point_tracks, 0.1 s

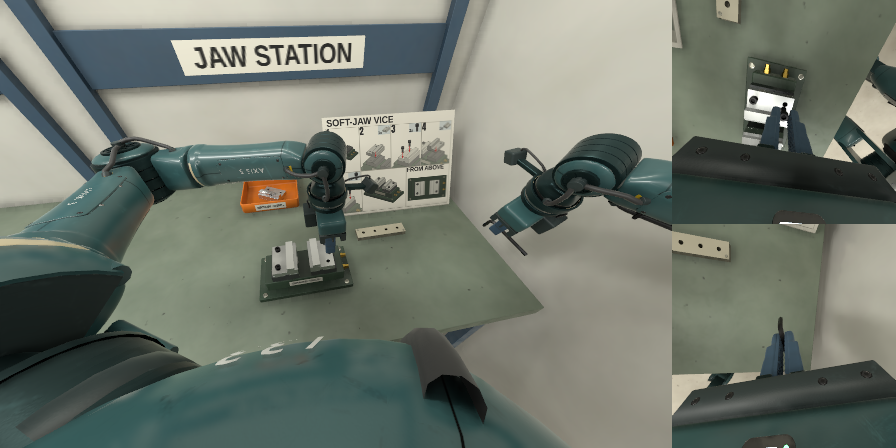R 346 6 475, 10 38 92, 86 -50 12, 5. L -14 44 489, 1 69 73, 18 71 -68, 12. Base. Head 20 46. Camera 521, 0 -69 -72
0: (540.6, 198.7, 0.365)
1: (493.9, 229.0, 0.473)
2: (502.9, 223.1, 0.476)
10: (326.7, 201.4, 0.402)
11: (329.7, 248.9, 0.478)
12: (327.4, 237.5, 0.500)
base: (0.000, 0.000, 0.000)
head: (0.353, 0.803)

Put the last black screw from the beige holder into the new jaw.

0: (540.5, 198.7, 0.365)
1: (494.8, 228.4, 0.474)
2: (502.0, 223.6, 0.476)
10: (325.7, 204.8, 0.404)
11: (328.0, 249.4, 0.484)
12: (326.5, 242.3, 0.498)
